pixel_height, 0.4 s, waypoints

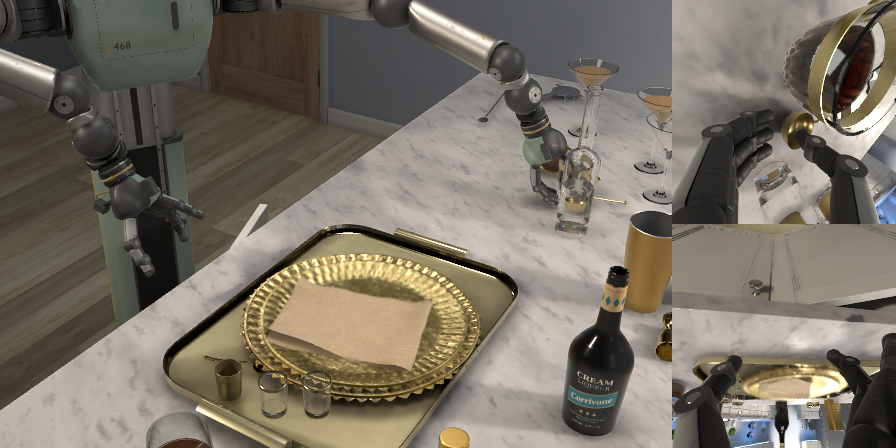R -304 776 1238, 46 87 -18, 36 0 93, 98, tips 0 -59 145, 23 102 129, 0 57 147, -23 102 129. L 493 823 1560, 44 89 -11, 89 -45 -7, 24, tips 0 22 145, 23 -20 147, 0 -20 147, -23 -20 147. Camera 861, 0 50 86, 100 0 0

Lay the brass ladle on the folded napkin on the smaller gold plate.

R164249085500500500501t500500500i500500500m500500500r500501500 L562191034500500500499t500500500i500500500m500500500r500500500
